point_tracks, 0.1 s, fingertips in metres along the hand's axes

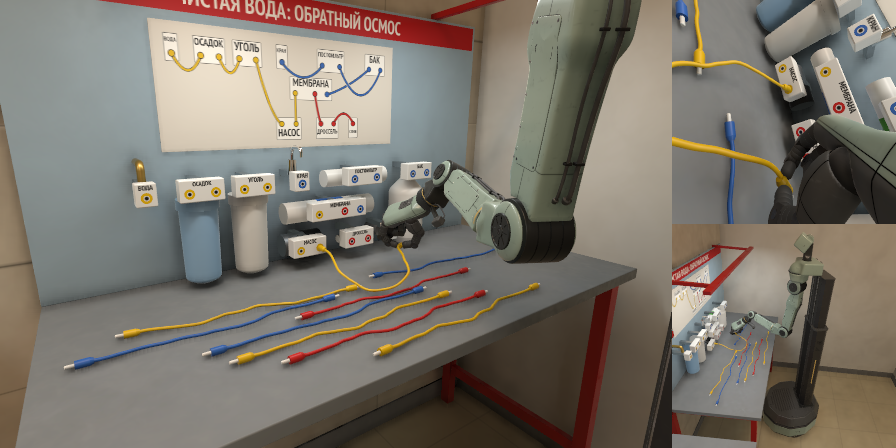R 178 63 1113, 11 77 63, -93 -15 35, 2, tips 22 40 128, 26 68 131, 8 54 76, -13 52 68. Base. Camera 396, -1 -97 -24
0: (398.2, 211.8, 1.037)
1: (402.7, 246.2, 1.109)
2: (395.0, 244.9, 1.117)
3 thumb: (0.022, 0.040, 0.128)
4 index: (0.026, 0.068, 0.131)
5 middle: (0.008, 0.054, 0.076)
6 ring: (-0.013, 0.052, 0.068)
base: (0.000, 0.000, 0.000)

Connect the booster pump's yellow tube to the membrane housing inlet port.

0: (383.1, 204.5, 1.020)
1: (380.2, 240.1, 1.094)
2: (372.9, 239.0, 1.096)
3 thumb: (0.024, 0.053, 0.122)
4 index: (0.027, 0.056, 0.124)
5 middle: (0.008, 0.053, 0.076)
6 ring: (-0.013, 0.051, 0.068)
